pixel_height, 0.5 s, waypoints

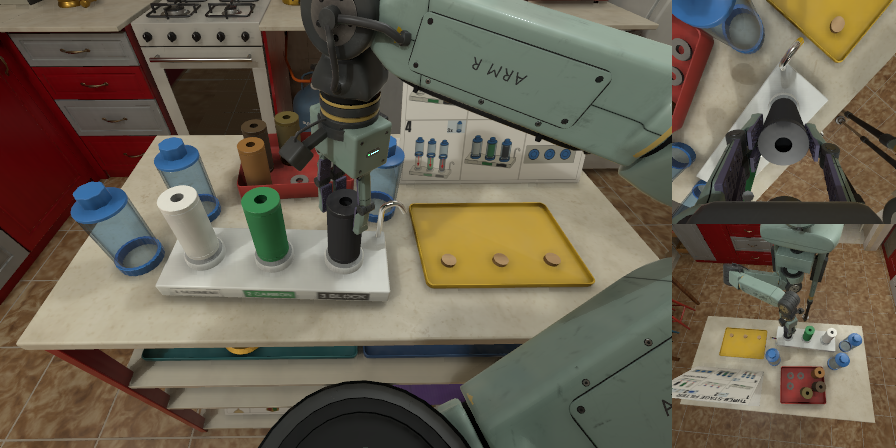R 15 317 314, 0 100 0, 60 0 -80, 52. Base. Head 13 48. Camera 473, 0 74 67, 100 0 0

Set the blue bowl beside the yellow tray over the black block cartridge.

R345208157500500500516 E499500
